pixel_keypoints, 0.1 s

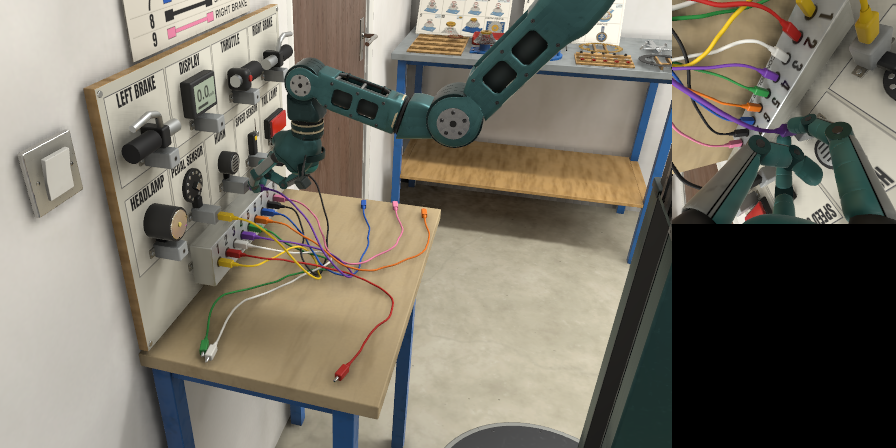R -144 -72 1176, -63 57 53, -73 -67 -14, 21, tips 0 29 104, 12 7 149, -12 7 149. Base. Camera 1511, 0 -87 -50

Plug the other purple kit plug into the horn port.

R455386504425449503415436505t500500500i488492493m512492493 B500500500
